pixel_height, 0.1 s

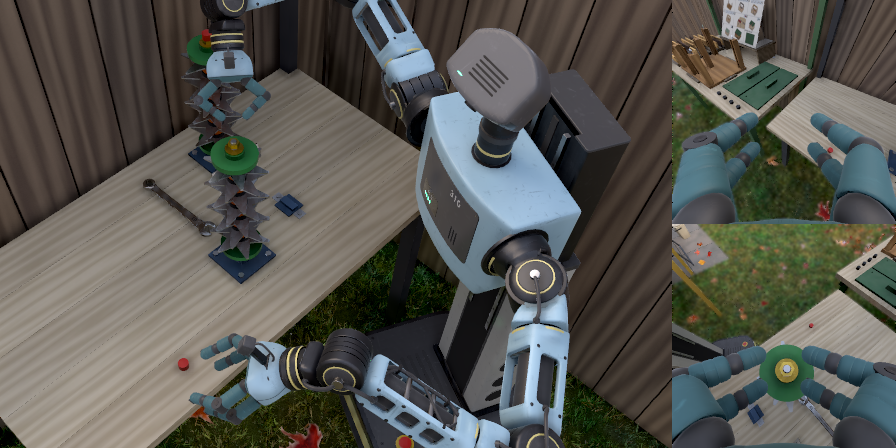R -133 1008 1003, 11 72 -68, -99 0 -15, 30, tips 19 -23 109, 19 23 109, -19 24 110, -19 -24 110. L -128 1030 499, -86 50 9, 10 0 99, 54, tips 19 35 131, 19 -35 131, -19 -35 131, -19 35 131. Base. Camera 1429, 4 79 61, 100 -5 0

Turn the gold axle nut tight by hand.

R235126418511477503497t500501500i500499500m500498500r500502500 L210380400500500500499i500500500m500500500r500500500 B500500500
